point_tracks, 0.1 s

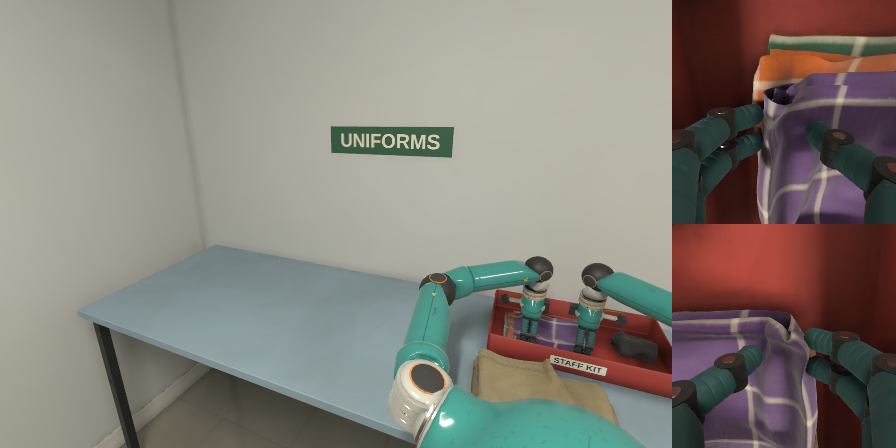R 701 344 1056, 11 89 45, -47 44 -76, 30, tips 0 -24 146, 12 23 147, -12 23 146. L 579 331 1115, 11 89 45, 47 -45 76, 31, tips 0 24 146, 12 -23 147, -12 -23 146. Base. Camera 735, -3 -95 -32
0: (588.2, 310.4, 1.002)
1: (579.4, 337.1, 1.075)
2: (580.1, 349.2, 1.037)
3: (0.000, -0.024, 0.146)
4: (0.012, 0.023, 0.147)
5: (-0.012, 0.023, 0.146)
10: (531.7, 301.3, 1.061)
11: (527.0, 327.0, 1.134)
12: (525.8, 338.3, 1.096)
13: (0.000, 0.024, 0.146)
14: (0.012, -0.023, 0.147)
15: (-0.012, -0.023, 0.146)
base: (0.000, 0.000, 0.000)

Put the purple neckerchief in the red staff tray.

0: (588.7, 308.2, 1.000)
1: (579.8, 335.0, 1.073)
2: (580.5, 347.2, 1.035)
10: (532.1, 298.8, 1.058)
11: (527.3, 324.8, 1.132)
12: (526.2, 336.0, 1.093)
13: (0.000, 0.024, 0.145)
14: (0.012, -0.024, 0.147)
15: (-0.012, -0.024, 0.146)
